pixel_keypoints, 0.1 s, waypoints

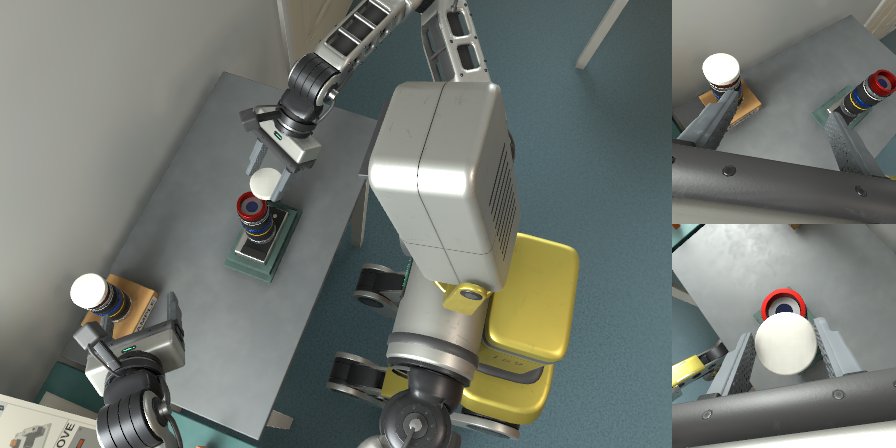R -122 -74 903, -43 67 60, -67 -69 29, 57. L -285 130 759, -28 -45 85, 93 -33 13, 85. Base. Camera 1737, -1 -38 -92

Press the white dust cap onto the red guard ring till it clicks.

R445368499432467501408428498 L301715500340612501269651500 B499500500
